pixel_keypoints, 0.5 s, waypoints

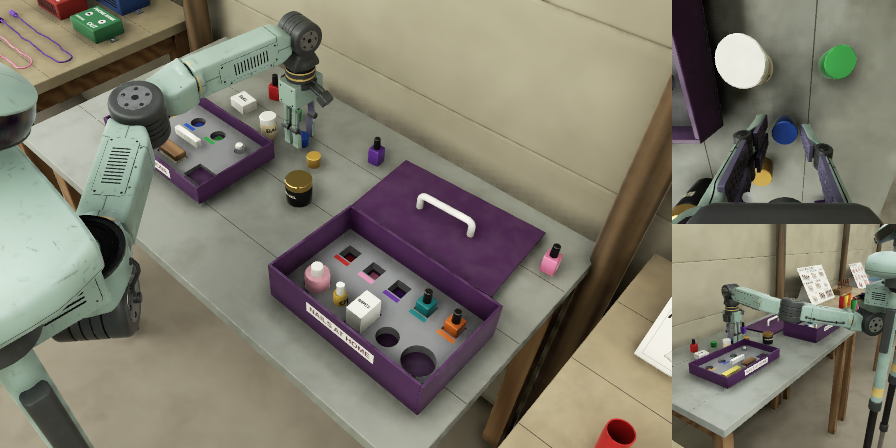R -77 -205 1433, -2 70 71, 69 -51 52, 41. Base. Camera 914, 1 -70 -71

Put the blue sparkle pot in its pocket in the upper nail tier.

R464296500459370503473356497 B500500500
